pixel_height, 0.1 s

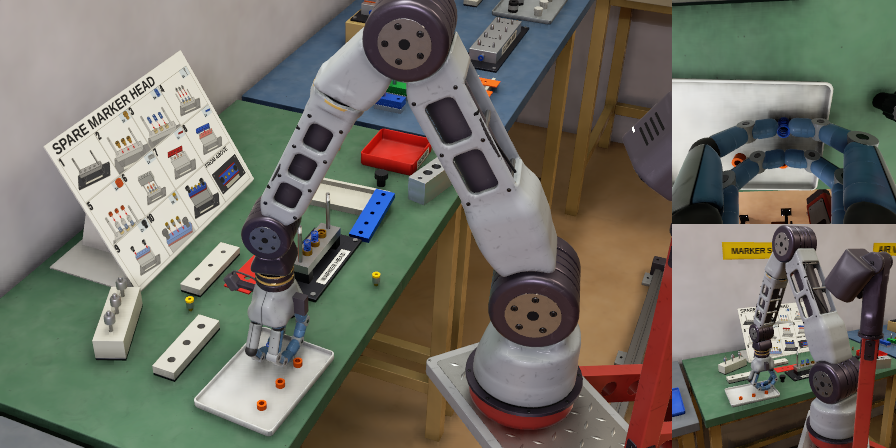R -96 1068 1201, 1 100 0, 44 0 90, 9, tips 18 -12 130, 18 12 130, -18 7 130, -18 -6 130. Base. Camera 1078, 0 56 83, 100 0 0

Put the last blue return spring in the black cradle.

R278351016500500500491t500503499i500495497m500495497r500505497 B500500500
